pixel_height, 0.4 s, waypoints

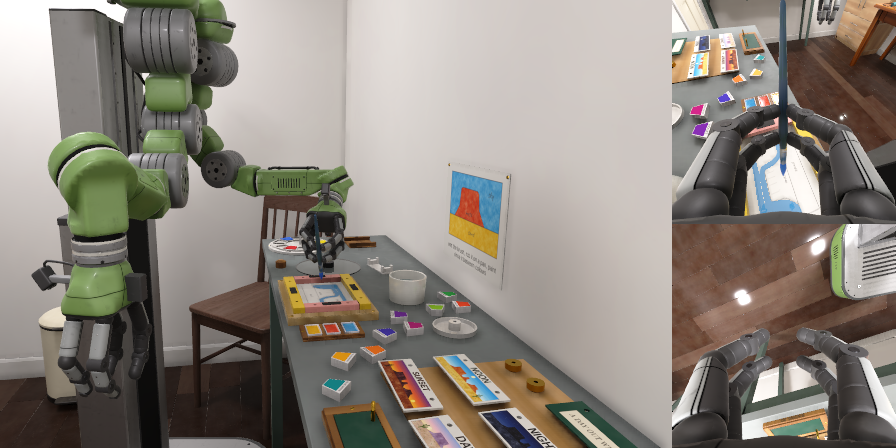R -276 317 583, 0 100 0, 16 0 99, 30, tips 18 -23 147, 18 22 146, -18 23 147, -18 -23 147. L -34 286 1081, -13 50 -86, -99 0 15, 3, tips 19 8 146, 18 -11 145, -18 -10 145, -18 9 146. Base. Camera 413, 0 20 98, 100 -1 0

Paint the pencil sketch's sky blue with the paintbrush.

R110375096500500500499i500500500m500500499r500500499 L332261128500500500497t500474485i500537475m500535477r500465476 B500500500
